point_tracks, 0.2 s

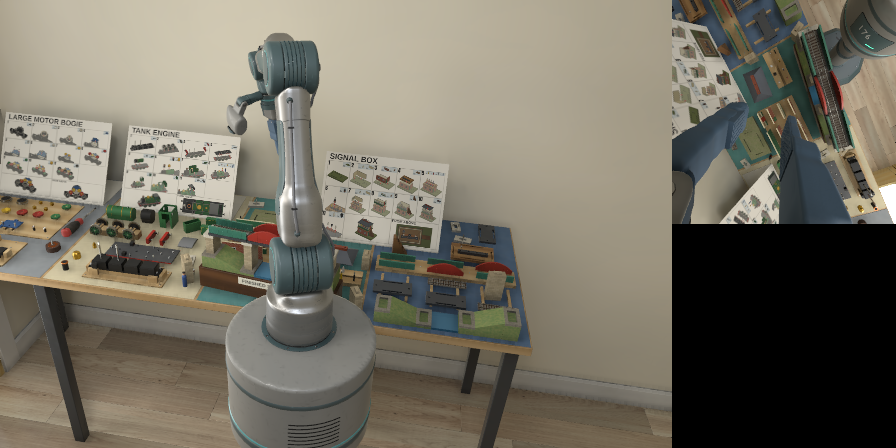R -149 -207 1661, 14 85 51, -79 41 -47, 45. Base. Camera 1102, 5 -86 -52
0: (273.8, 109.3, 1.600)
1: (291.5, 145.6, 1.676)
2: (272.5, 153.7, 1.646)
base: (0.000, 0.000, 0.000)

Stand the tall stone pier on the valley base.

0: (257.9, 120.3, 1.605)
1: (275.0, 156.7, 1.680)
2: (255.2, 164.1, 1.651)
